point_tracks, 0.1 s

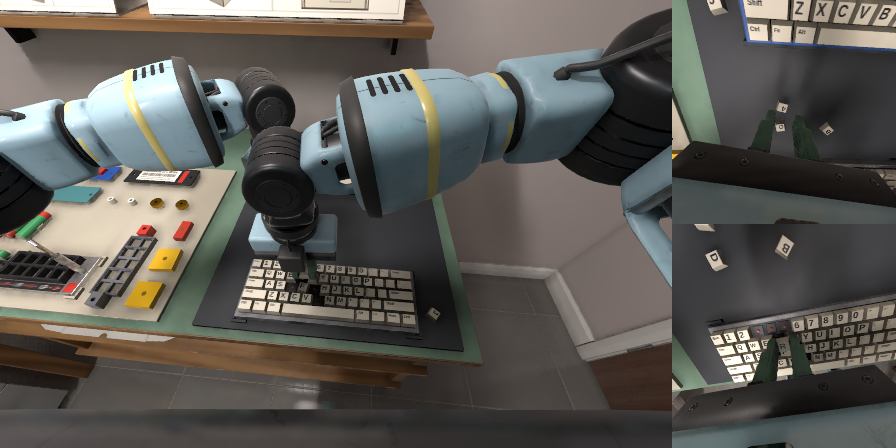R -54 79 415, 1 63 77, 100 2 -3, 17. L -98 -40 504, 0 62 79, 96 21 -17, 25. Base. Head 0 51. Camera 428, 0 -62 -78
0: (292.9, 225.4, 0.322)
1: (292.2, 269.6, 0.415)
2: (314.2, 270.2, 0.414)
10: (275.7, 154.7, 0.410)
11: (297.4, 205.8, 0.500)
12: (276.9, 201.5, 0.508)
base: (0.000, 0.000, 0.000)
head: (0.001, 0.898)

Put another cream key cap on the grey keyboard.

0: (290.0, 225.3, 0.322)
1: (290.5, 269.1, 0.416)
2: (310.1, 270.7, 0.414)
10: (275.0, 153.1, 0.412)
11: (296.5, 204.7, 0.502)
12: (276.4, 199.8, 0.511)
